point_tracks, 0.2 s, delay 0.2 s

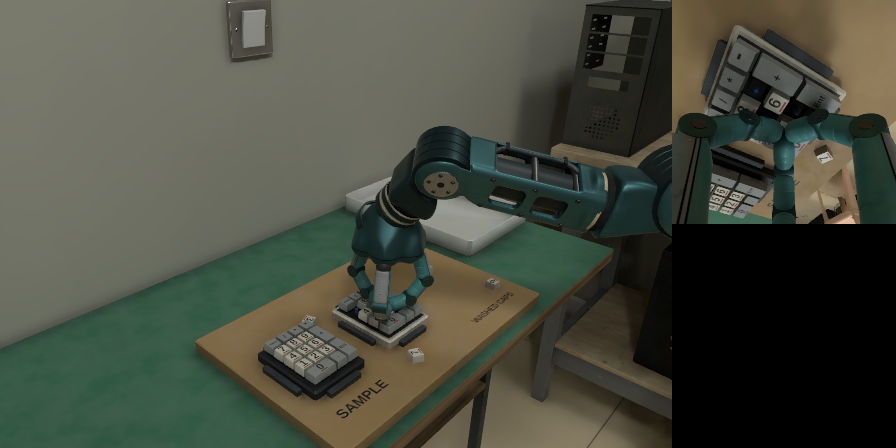R 69 119 785, 0 90 43, 72 30 -63, 5, tips 0 -11 137, 9 5 136, -9 5 136. Base. Camera 1350, 0 -91 -43
0: (388.8, 231.4, 0.733)
1: (378.1, 306.3, 0.793)
2: (392.1, 313.4, 0.777)
3: (0.000, -0.011, 0.137)
4: (0.009, 0.005, 0.136)
5: (-0.009, 0.005, 0.136)
base: (0.000, 0.000, 0.000)

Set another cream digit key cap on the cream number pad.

0: (389.8, 227.3, 0.731)
1: (372.8, 299.7, 0.797)
2: (399.4, 313.1, 0.768)
3: (0.000, -0.021, 0.137)
4: (0.019, 0.011, 0.136)
5: (-0.019, 0.011, 0.136)
